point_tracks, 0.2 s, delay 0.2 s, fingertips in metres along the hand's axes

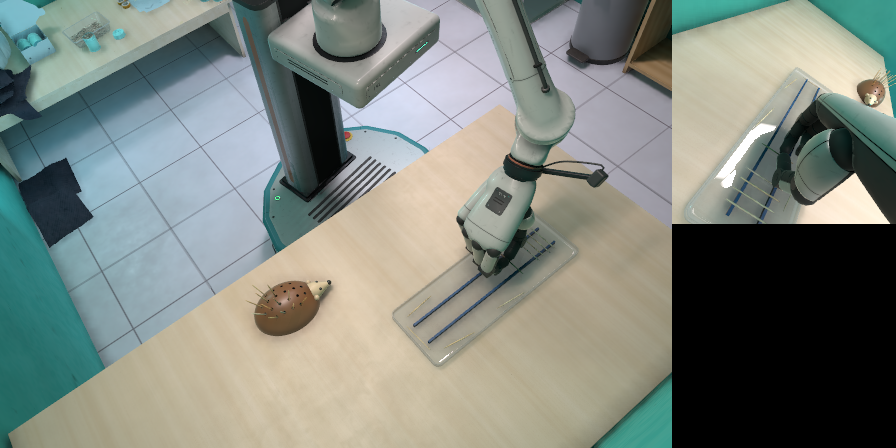R 322 69 1050, 28 54 79, -72 66 -19, 0, tips 24 57 155, 26 77 157, 9 61 105, -14 57 94, -30 55 84. Base. Camera 954, -11 -54 -83
0: (501.6, 225.6, 0.955)
1: (507.7, 255.8, 1.052)
2: (500.7, 262.9, 1.048)
3 thumb: (0.024, 0.057, 0.155)
4 index: (0.026, 0.077, 0.157)
5 middle: (0.009, 0.061, 0.105)
6 ring: (-0.014, 0.057, 0.094)
7 little: (-0.030, 0.055, 0.084)
base: (0.000, 0.000, 0.000)

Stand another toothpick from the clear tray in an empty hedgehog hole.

0: (501.6, 225.3, 0.954)
1: (507.7, 255.5, 1.051)
2: (500.6, 262.8, 1.047)
3 thumb: (0.025, 0.062, 0.153)
4 index: (0.027, 0.071, 0.154)
5 middle: (0.009, 0.061, 0.098)
6 ring: (-0.014, 0.057, 0.087)
7 little: (-0.029, 0.056, 0.080)
